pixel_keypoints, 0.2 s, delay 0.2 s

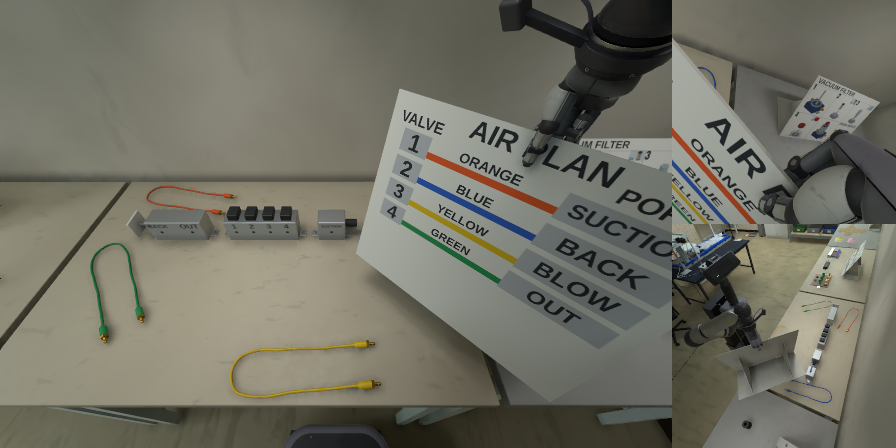R 246 -85 331, -18 78 60, 67 -35 65, 0, tips 13 31 104, 20 42 105, 4 42 103, -9 37 47. Base. Head 0 49. Camera 1492, 0 -66 -75

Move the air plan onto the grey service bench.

R832228494732395517738393507t503520492i496488495m500494496r500500500 B500500500 E500500
